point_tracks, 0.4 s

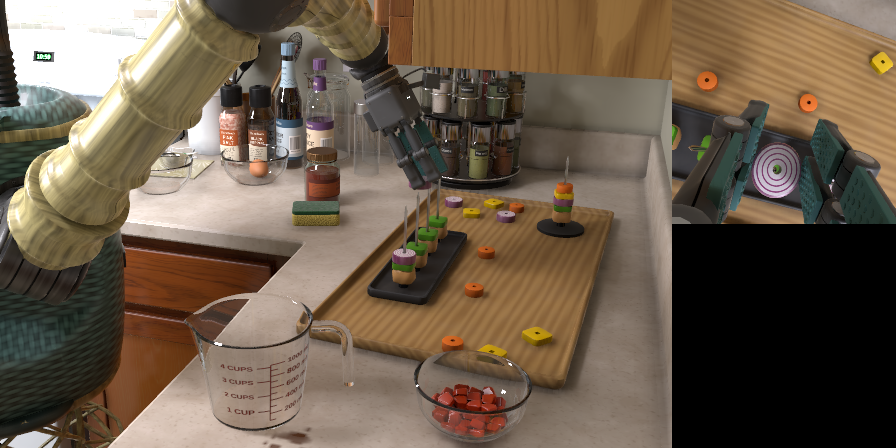R 147 -88 1305, 47 87 14, -36 33 -87, 35. Base. Camera 1490, 0 -93 -36
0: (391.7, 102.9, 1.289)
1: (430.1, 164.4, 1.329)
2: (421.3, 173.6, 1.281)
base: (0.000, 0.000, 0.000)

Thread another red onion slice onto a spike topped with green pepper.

0: (390.8, 124.3, 1.301)
1: (428.3, 185.2, 1.339)
2: (420.1, 194.2, 1.295)
